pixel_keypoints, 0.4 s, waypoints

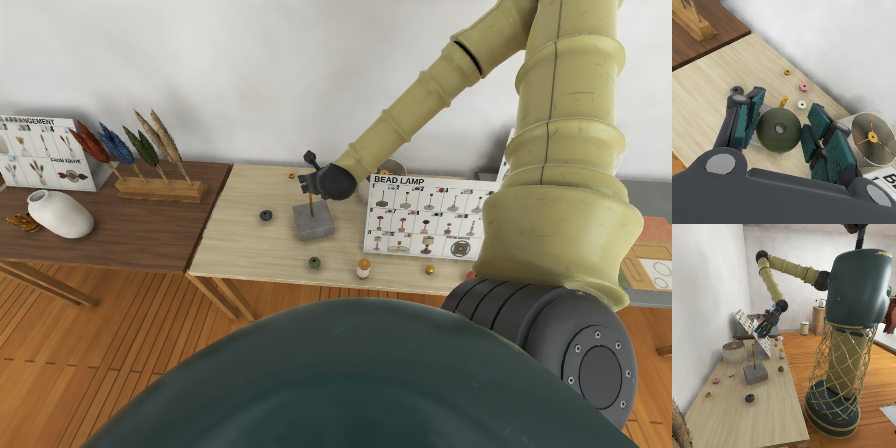R -68 -134 837, -31 -16 94, 91 -34 24, 56. Base. Head -30 55. Camera 921, 0 -57 -82

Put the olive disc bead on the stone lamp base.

R479415553460422548479412544 B500500500 E501500
